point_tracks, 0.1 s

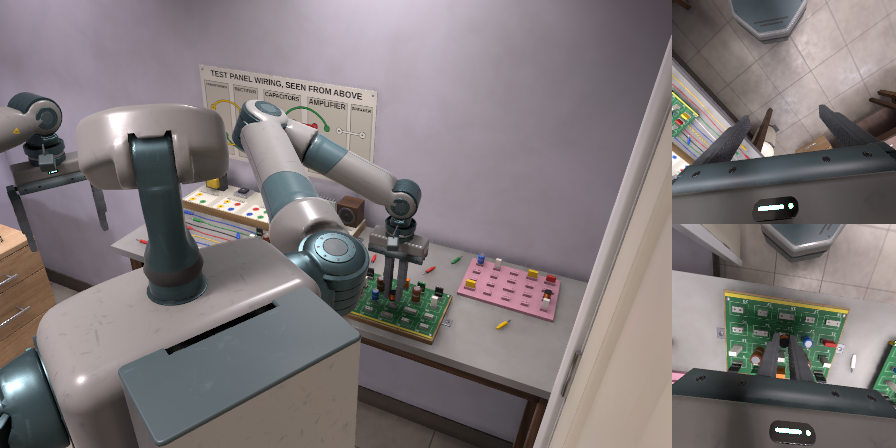R 138 168 1248, -2 86 52, -90 -24 36, 16. L -558 20 1083, -2 86 51, -80 30 -53, 128. Base. Camera 837, 2 -86 -51
0: (396.7, 251.4, 1.186)
1: (399.5, 294.8, 1.242)
2: (385.4, 290.4, 1.255)
10: (53.4, 181.0, 1.022)
11: (29.1, 244.0, 1.044)
12: (104.7, 222.2, 1.122)
base: (0.000, 0.000, 0.000)

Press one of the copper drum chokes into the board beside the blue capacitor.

0: (396.7, 251.9, 1.187)
1: (396.4, 294.3, 1.246)
2: (388.5, 291.8, 1.253)
10: (53.6, 181.0, 1.022)
11: (29.2, 243.9, 1.044)
12: (104.8, 222.2, 1.123)
